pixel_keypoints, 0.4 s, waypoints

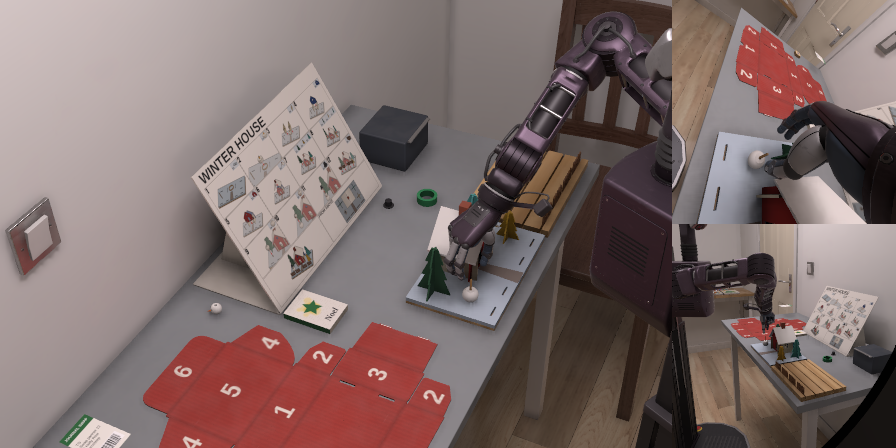R 236 73 1708, 3 78 62, -85 35 -40, 41, tips 13 13 105, 20 66 106, 5 66 106, -8 34 55, -18 33 50. Base. Camera 1242, -5 -78 -63

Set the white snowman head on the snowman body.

R637476498646549498621566499t500500500i500501500m500501500r500500500l501500499
